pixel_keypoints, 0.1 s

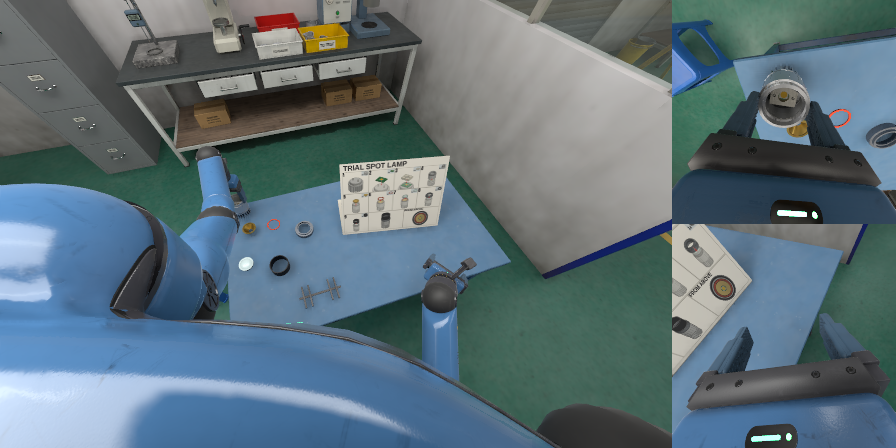R 356 142 722, 50 -15 85, 75 56 -34, 94. L -426 -105 945, 1 53 85, 100 0 -1, 66. Base. Camera 849, 0 -52 -85

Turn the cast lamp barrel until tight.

R605585499 L387433502408462501391461502 B500500500
